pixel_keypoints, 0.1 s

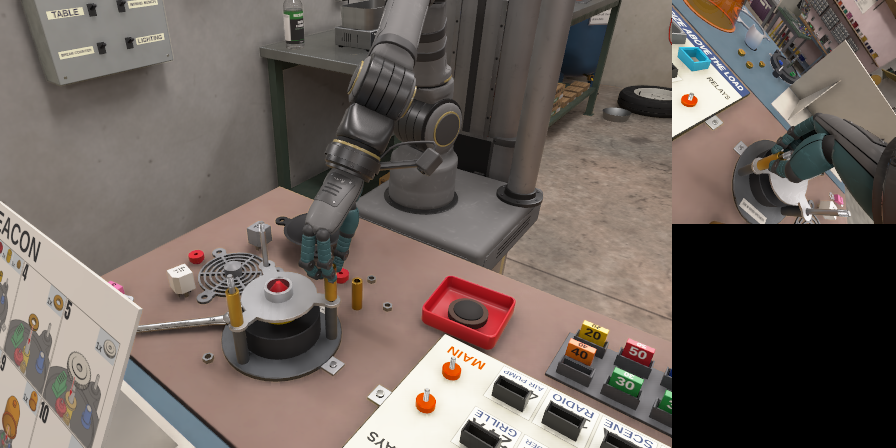R -5 54 589, 0 84 54, -64 41 -65, 7, tips 12 29 104, 20 47 105, 5 49 105. Base. Camera 470, -2 -85 -52

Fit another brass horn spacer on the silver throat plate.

R494435503500562499489574506t501509497i499495498m500495498 B500500500
